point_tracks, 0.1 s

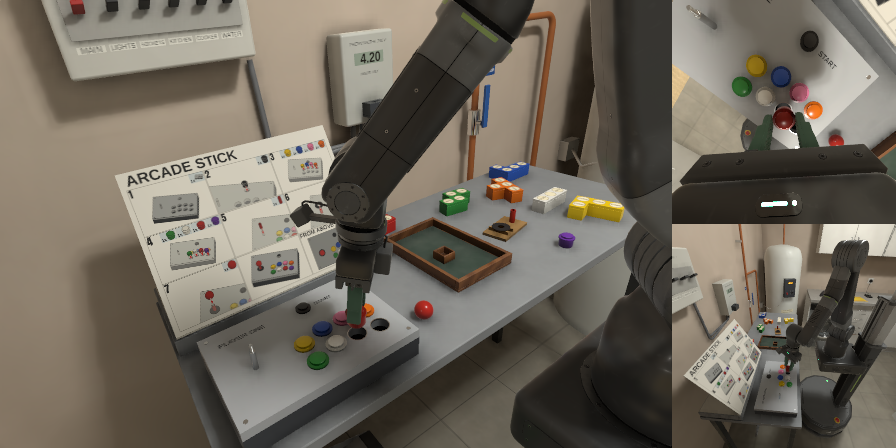R 31 127 610, -2 87 49, 21 -47 86, 32. Base. Camera 1305, -9 -88 -46
0: (359.4, 238.9, 0.551)
1: (352.6, 317.1, 0.587)
2: (358.2, 295.2, 0.632)
base: (0.000, 0.000, 0.000)

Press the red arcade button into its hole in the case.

0: (358.6, 243.5, 0.553)
1: (353.6, 314.2, 0.602)
2: (355.8, 305.6, 0.620)
